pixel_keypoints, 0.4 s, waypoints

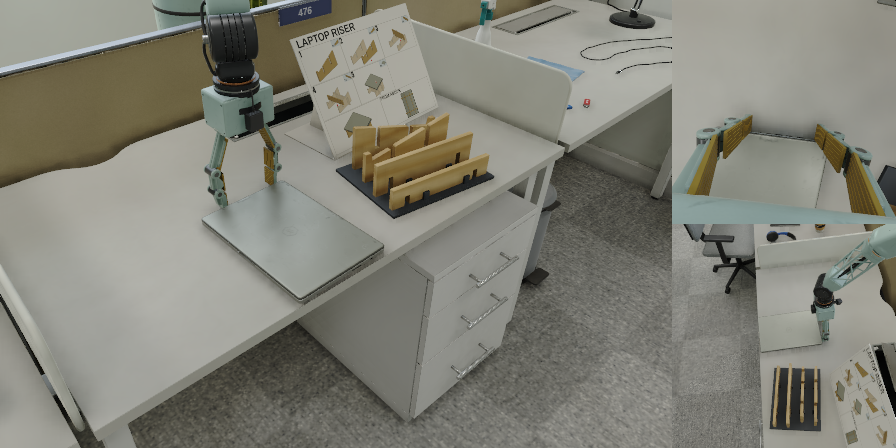R -198 -79 1244, -2 79 62, 73 -41 54, 120. Camera 718, 0 -79 -61

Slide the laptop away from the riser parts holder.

R430388475406476481459445471
